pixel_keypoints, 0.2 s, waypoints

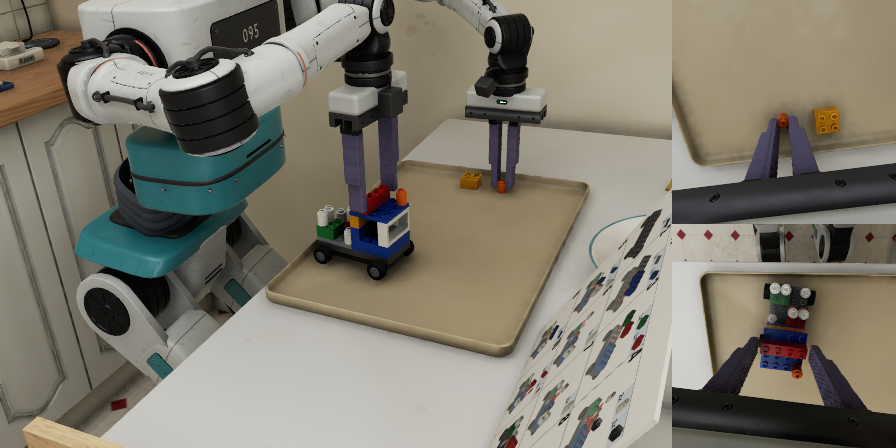R 55 -46 1050, 7 89 45, 58 -41 71, 72. L 299 -79 1291, 7 89 45, -88 -15 44, 14. Base. Camera 1310, -7 -89 -45

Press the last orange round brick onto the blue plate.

R533325496 L667331496658426494670428498 B500500500
